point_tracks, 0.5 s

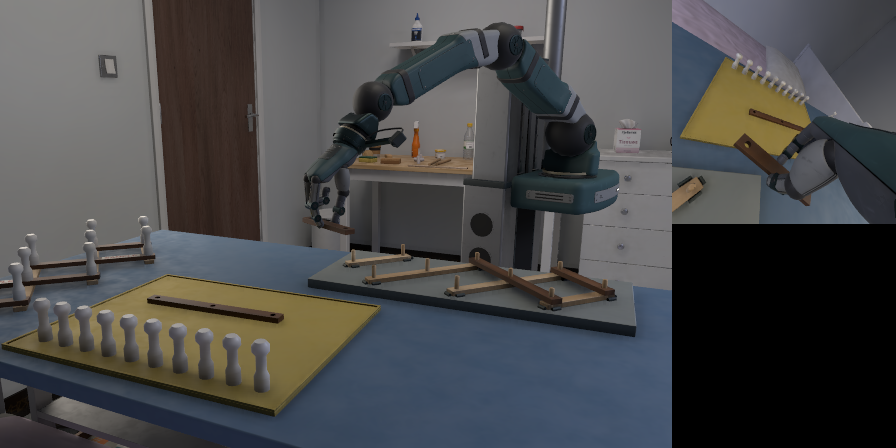R -17 -8 1037, 0 98 22, -83 12 -55, 7, tips 15 30 124, 16 62 125, 6 44 67. Base. Camera 1127, -1 -98 -22
0: (325.4, 152.1, 1.011)
1: (332.1, 217.9, 1.044)
2: (319.5, 219.7, 1.029)
3: (0.015, 0.030, 0.124)
4: (0.016, 0.062, 0.125)
5: (0.006, 0.044, 0.067)
base: (0.000, 0.000, 0.000)

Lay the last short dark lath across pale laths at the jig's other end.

0: (325.2, 152.2, 1.011)
1: (330.2, 218.2, 1.043)
2: (321.0, 219.5, 1.032)
3: (0.016, 0.035, 0.123)
4: (0.016, 0.057, 0.124)
base: (0.136, -0.012, -0.176)
